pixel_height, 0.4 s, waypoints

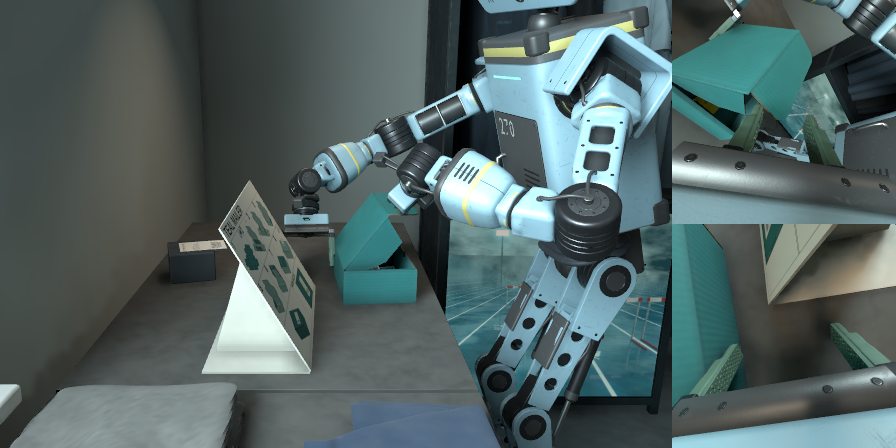R -68 496 1482, 5 85 -52, -100 0 -9, 110. L 163 300 1321, 2 50 87, 73 -60 33, 50. Base. Camera 540, 0 26 97, 100 -1 0

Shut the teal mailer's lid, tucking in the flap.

R306262045500500500501 L401188253443529543500
